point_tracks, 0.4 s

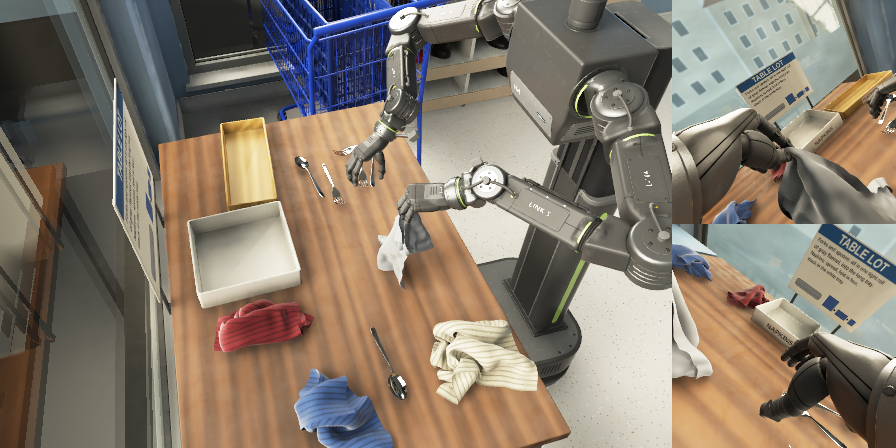R 83 -117 1426, 1 83 56, -92 23 -32, 61, tips 13 3 105, 18 76 105, 3 76 105, -11 76 102, -23 77 91. L 152 -32 1168, -31 44 84, 94 26 22, 0, tips 11 -40 103, 19 -45 106, 1 -43 106, -11 -39 103, -23 -40 92. Base. Camera 1906, -3 -67 -74
0: (368.0, 135.2, 1.358)
1: (380.9, 174.5, 1.439)
2: (352.8, 180.9, 1.413)
3: (0.013, 0.003, 0.105)
4: (0.018, 0.076, 0.105)
5: (0.003, 0.076, 0.105)
6: (-0.011, 0.076, 0.102)
7: (-0.023, 0.077, 0.091)
10: (432.7, 179.3, 1.067)
11: (410.8, 209.3, 1.170)
12: (402.1, 206.8, 1.166)
13: (0.011, -0.040, 0.103)
14: (0.019, -0.045, 0.106)
15: (0.001, -0.043, 0.106)
16: (-0.011, -0.039, 0.103)
17: (-0.023, -0.040, 0.092)
base: (0.000, 0.000, 0.000)

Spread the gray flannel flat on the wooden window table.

0: (368.9, 148.9, 1.358)
1: (383.8, 184.9, 1.442)
2: (355.2, 192.3, 1.424)
4: (0.017, 0.076, 0.105)
5: (0.003, 0.076, 0.106)
6: (-0.010, 0.076, 0.102)
7: (-0.024, 0.077, 0.091)
10: (432.6, 210.6, 1.068)
11: (415.4, 237.4, 1.174)
12: (406.5, 235.8, 1.170)
13: (0.017, -0.069, 0.086)
14: (0.016, -0.024, 0.096)
15: (0.005, -0.033, 0.100)
